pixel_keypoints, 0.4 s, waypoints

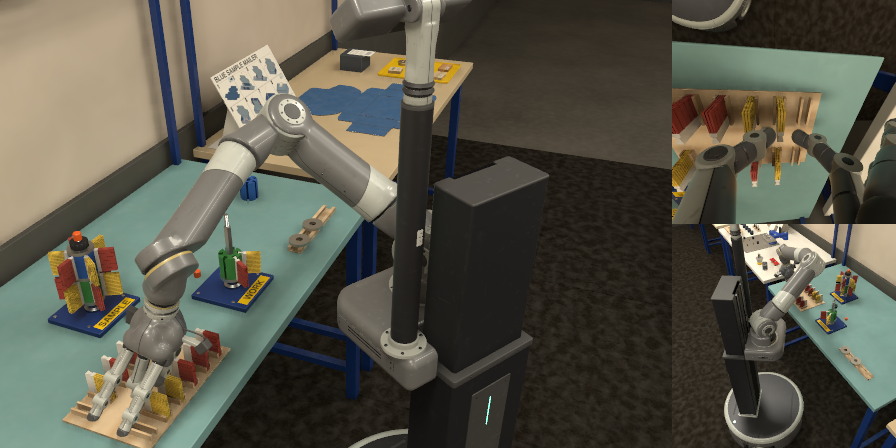R -346 301 1252, -23 85 48, -36 38 -85, 20, tips 0 -23 176, 30 125 157, 0 21 178, -30 125 157. Base. Camera 986, -1 -86 -51

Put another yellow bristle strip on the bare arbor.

R325678510324742507313759511t500500500i500500500m500500500r500499501 B500500500
